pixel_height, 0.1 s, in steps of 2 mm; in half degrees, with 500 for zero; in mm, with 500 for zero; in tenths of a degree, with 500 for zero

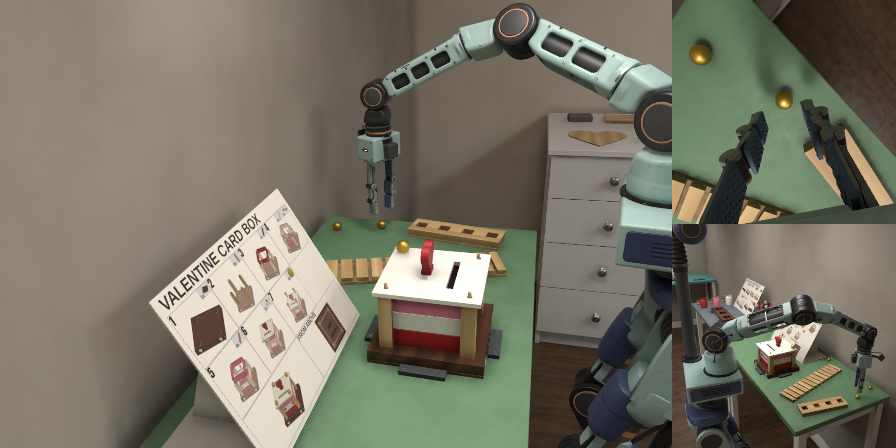R 83 569 1423, 1 100 -1, 75 0 67, 43. Base. Camera 1464, -2 40 92, 100 6 0

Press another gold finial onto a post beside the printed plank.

R380204444501500501500 B500500500
